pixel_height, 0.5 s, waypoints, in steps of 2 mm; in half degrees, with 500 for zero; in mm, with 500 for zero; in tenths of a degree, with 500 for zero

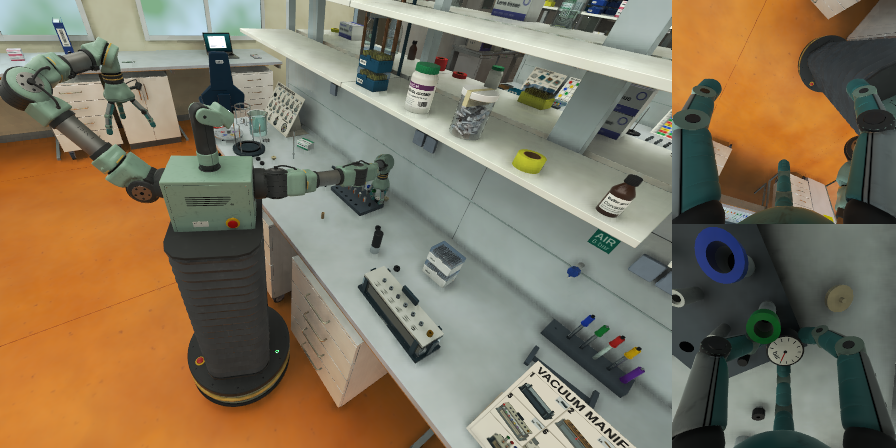R 338 955 1375, 7 100 6, 94 -4 -33, 37, tips 0 -26 146, 24 13 146, -24 13 147. L -733 537 1127, 0 100 0, 98 0 18, 142, tips 0 82 147, 71 -41 147, -71 -41 147. Base. Camera 1903, 7 64 76, 99 -11 0

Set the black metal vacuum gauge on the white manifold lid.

R378196482500500500484t500508497i489495496m513493494 L128122683 B500500500
